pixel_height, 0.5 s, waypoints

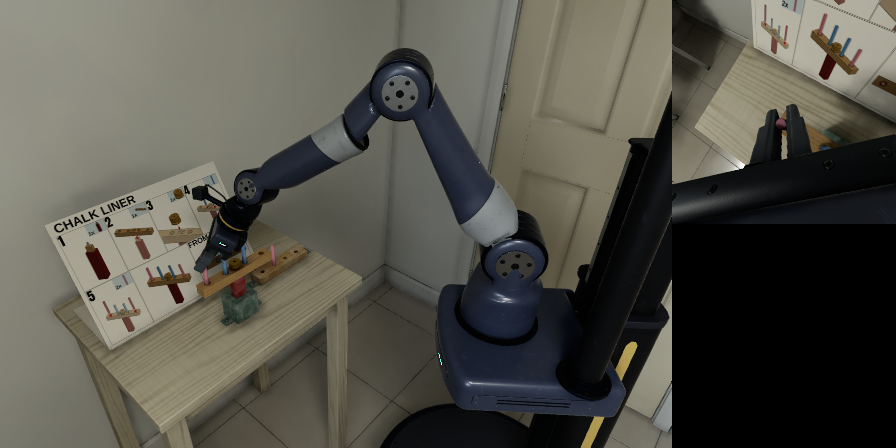R -285 625 822, -59 80 -4, -6 0 100, 9. Base. Camera 813, 0 54 84, 100 0 0

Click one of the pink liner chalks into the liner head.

R201265183500501500491 B500500500
